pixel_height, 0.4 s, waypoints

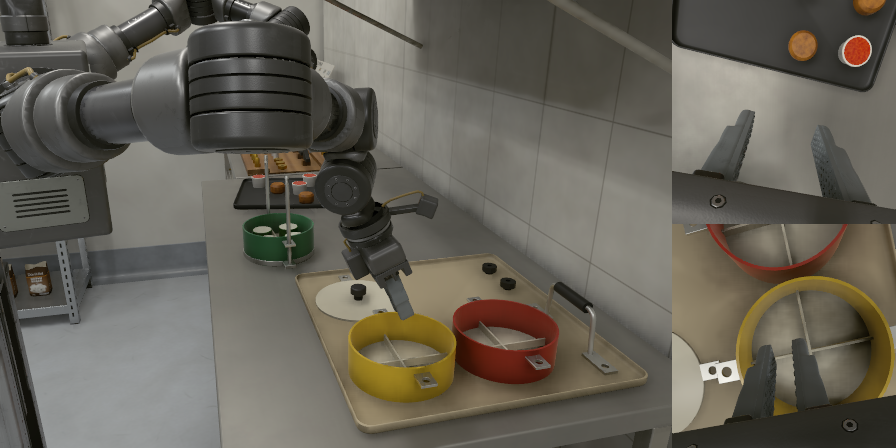R 91 390 725, 38 92 9, 24 0 -97, 16. L -93 310 1390, -1 99 17, 100 0 5, 49. Base. Camera 484, 0 35 94, 100 0 0

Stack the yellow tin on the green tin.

R411320080500499498500 L298146174500500500500 B500500500
